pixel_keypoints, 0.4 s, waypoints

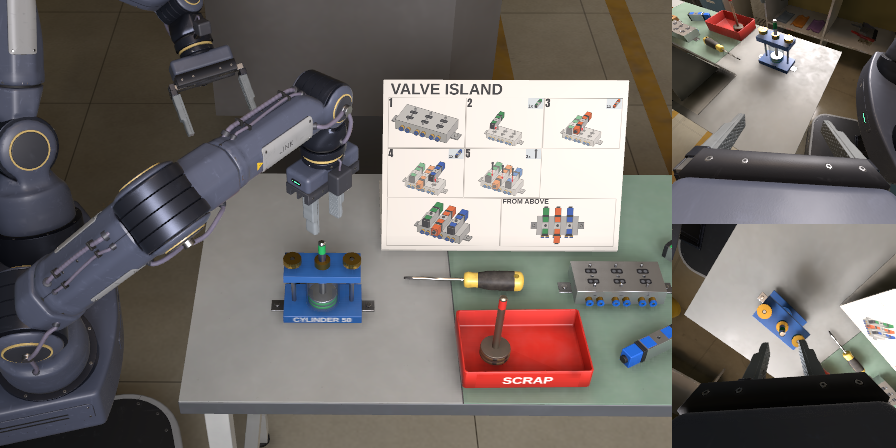R -18 -10 1532, 1 73 68, 68 -50 53, 41. L -204 -187 1762, 35 94 -5, -91 32 -26, 110. Base. Camera 2037, 0 -73 -68

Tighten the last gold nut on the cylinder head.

R454439524450543520463506525 L362249500351358500419326500 B500500500
